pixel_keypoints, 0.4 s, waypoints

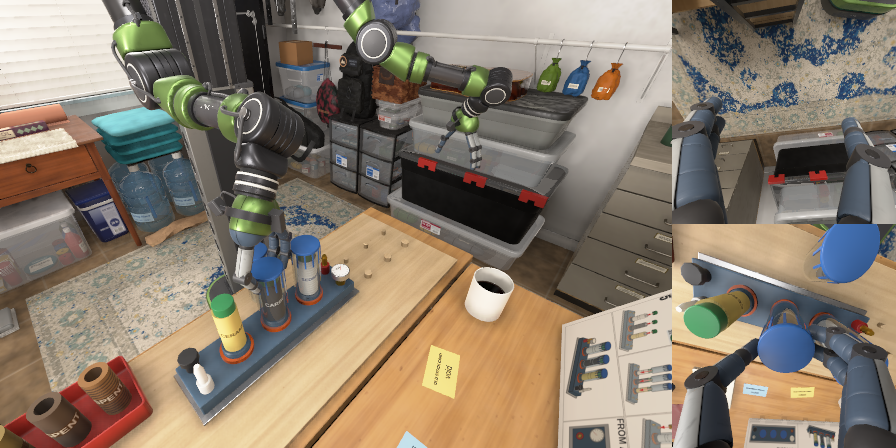R -116 82 515, 1 80 59, 36 -56 75, 47, tips 0 -31 144, 12 33 146, -12 33 146. L 392 -221 1002, 1 81 59, -55 -49 68, 126, tips 0 75 145, 12 -74 147, -12 -74 147. Base. Camera 1383, -1 -81 -59

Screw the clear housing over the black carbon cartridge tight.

R418483503415576540445565465t500519495i500483497m500483496 L627343500 B500500500
